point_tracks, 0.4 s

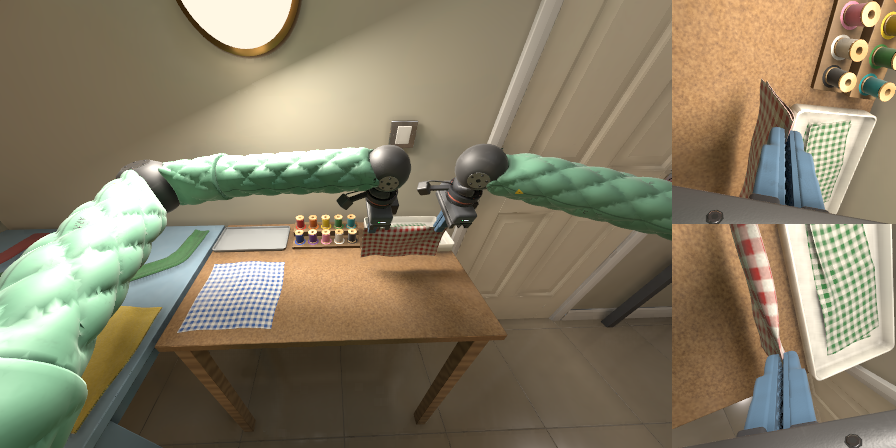R 282 7 613, -1 57 82, -3 -82 57, 2. L 97 10 608, -1 56 83, -2 -83 56, 2. Base. Camera 533, 0 -81 -58
0: (458.4, 196.2, 0.514)
1: (439.3, 228.8, 0.606)
2: (436.9, 222.1, 0.619)
10: (378.5, 197.5, 0.509)
11: (370.5, 223.2, 0.614)
12: (371.4, 230.0, 0.602)
base: (0.000, 0.000, 0.000)

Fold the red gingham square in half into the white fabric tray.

0: (466.8, 190.1, 0.543)
1: (446.8, 220.3, 0.640)
2: (444.3, 212.8, 0.653)
10: (391.8, 191.2, 0.538)
11: (381.7, 213.9, 0.648)
12: (382.8, 221.3, 0.635)
